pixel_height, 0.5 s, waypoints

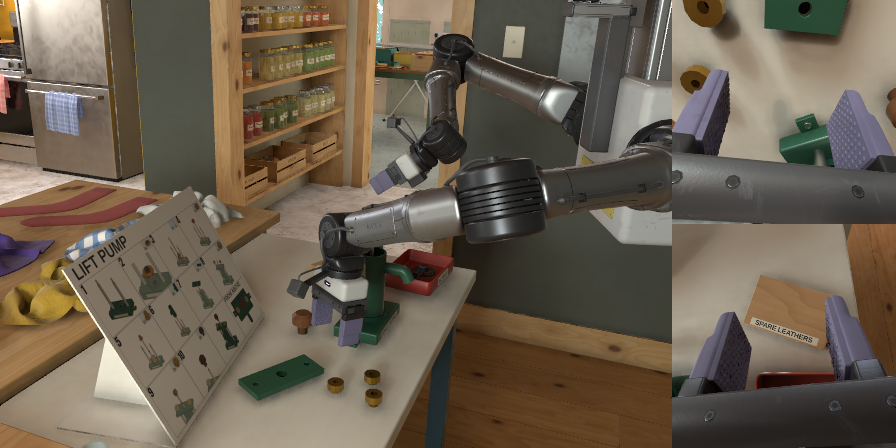R 117 404 1435, -73 62 30, 37 0 93, 57. L 13 550 1008, -9 99 -5, -55 0 83, 74. Base. Camera 617, 1 33 94, 100 -3 0

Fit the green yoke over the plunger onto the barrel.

R381181213 L326343033506489491500 B500500500
